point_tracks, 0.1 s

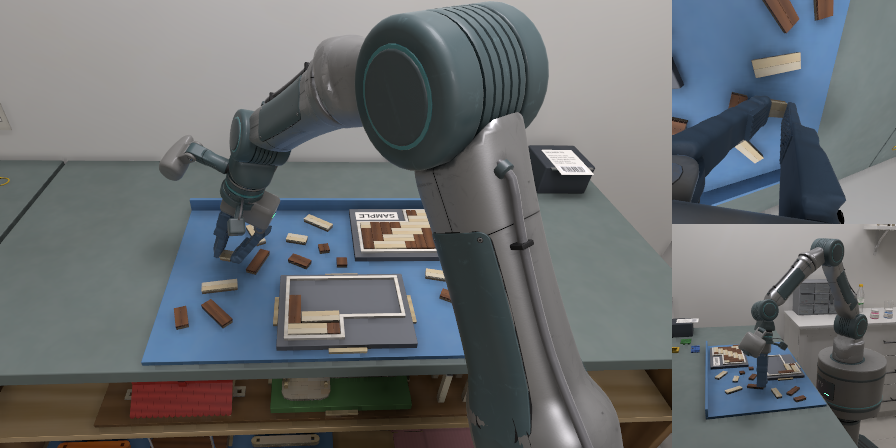R -201 45 814, -37 68 63, -90 -43 -7, 18. Base. Camera 597, 4 -79 -61
0: (238.7, 200.3, 0.738)
1: (232.4, 252.6, 0.815)
2: (213.0, 243.6, 0.813)
base: (0.000, 0.000, 0.000)

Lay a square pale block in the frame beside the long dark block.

0: (266.4, 208.0, 0.723)
1: (256.5, 261.3, 0.798)
2: (236.9, 253.9, 0.793)
